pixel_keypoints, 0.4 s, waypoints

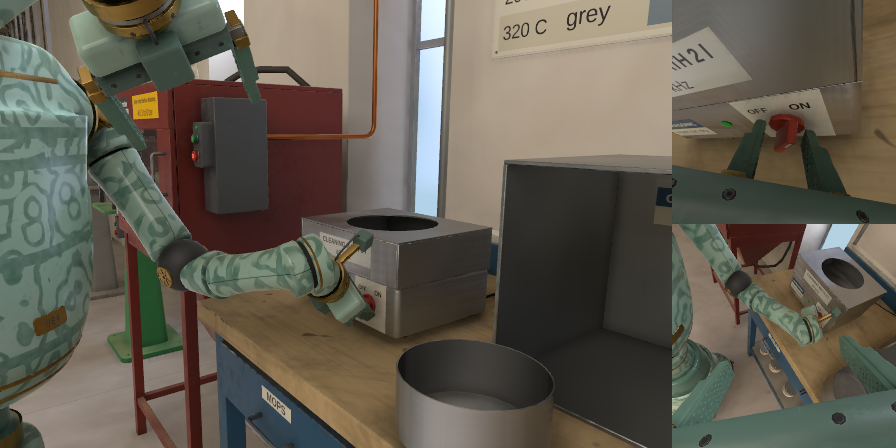R -139 -110 491, 8 46 89, 90 -41 13, 110. L 43 139 878, 42 39 82, 47 68 -56, 38. Camera 358, 0 -98 -18

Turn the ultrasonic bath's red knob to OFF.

R306179500 L495587501527623513520611489
